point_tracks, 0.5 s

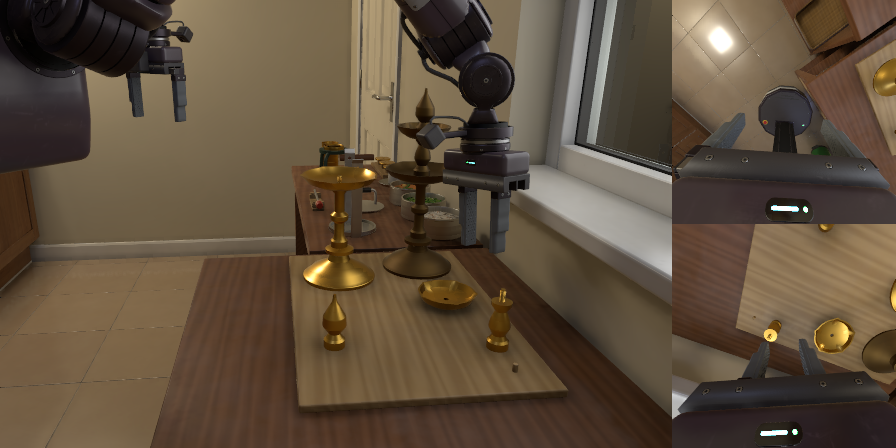R 199 21 744, 4 97 22, -51 -17 84, 42. L -339 -212 1049, -1 95 31, 84 18 -52, 110. Base. Camera 409, 1 -95 -31
0: (483.8, 149.8, 0.718)
1: (499.2, 243.3, 0.718)
2: (465.4, 234.4, 0.770)
10: (151.5, 45.8, 1.012)
11: (180.9, 114.3, 1.015)
12: (135.4, 109.5, 1.083)
base: (0.000, 0.000, 0.000)

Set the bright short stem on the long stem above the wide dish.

0: (515.0, 182.6, 0.692)
1: (529.7, 274.6, 0.717)
2: (481.4, 266.8, 0.741)
10: (151.7, 45.9, 1.012)
11: (181.1, 114.4, 1.015)
12: (135.6, 109.5, 1.083)
